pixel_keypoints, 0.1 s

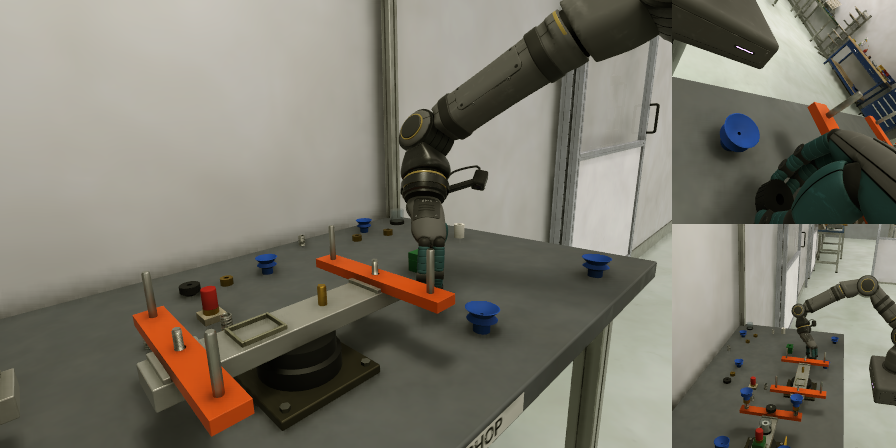R 128 80 512, 6 97 24, -27 24 -93, 24, tips 13 22 104, 18 57 105, 3 58 105. Base. Camera 247, -6 -97 -23

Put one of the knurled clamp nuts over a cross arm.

R579390444581529434577539460t501512497i499492498m500496499 B500500500
